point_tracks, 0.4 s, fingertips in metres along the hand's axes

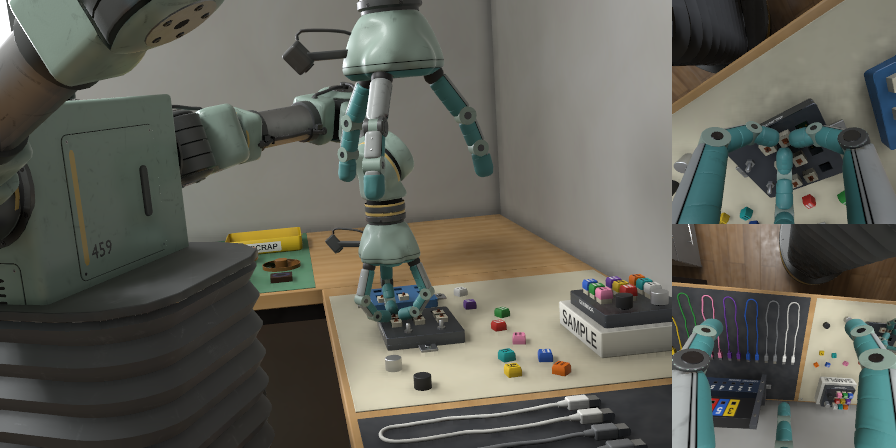R 63 -50 730, 9 98 18, 36 -20 91, 142, tips 0 -82 147, 71 41 147, -71 41 147. L 88 142 1141, 10 98 18, -8 -17 98, 14, tips 0 15 133, 13 -7 133, -13 -7 133. Base. Camera 374, -9 -98 -18
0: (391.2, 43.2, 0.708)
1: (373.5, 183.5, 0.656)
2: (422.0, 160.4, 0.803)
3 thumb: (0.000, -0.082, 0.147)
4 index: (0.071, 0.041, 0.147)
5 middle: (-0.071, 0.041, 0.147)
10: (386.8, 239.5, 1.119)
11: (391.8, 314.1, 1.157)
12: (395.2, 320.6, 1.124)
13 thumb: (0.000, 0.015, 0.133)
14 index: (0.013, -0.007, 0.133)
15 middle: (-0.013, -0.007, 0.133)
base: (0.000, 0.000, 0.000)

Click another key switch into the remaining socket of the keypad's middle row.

0: (394.3, 44.4, 0.708)
1: (376.5, 184.5, 0.656)
2: (424.5, 161.5, 0.804)
10: (388.2, 241.0, 1.120)
11: (392.8, 316.8, 1.151)
12: (394.8, 320.8, 1.132)
13 thumb: (0.000, -0.003, 0.119)
14 index: (-0.011, 0.006, 0.111)
15 middle: (0.011, 0.006, 0.111)
